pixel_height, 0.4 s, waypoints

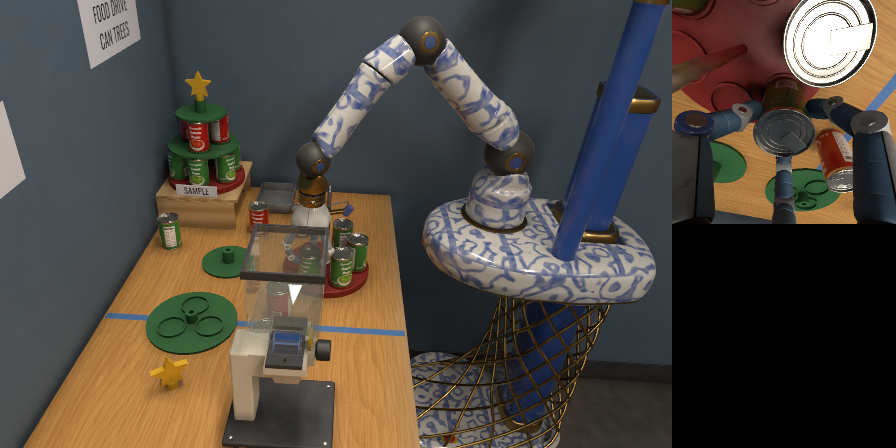R -27 708 992, -1 100 0, -18 0 -98, 47, tips 0 -31 146, 28 15 146, -27 15 146. Base. Camera 797, 3 53 85, 100 -5 0

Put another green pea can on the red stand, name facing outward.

R309256089500500500504t500497500i502501500m499501500 B500500500
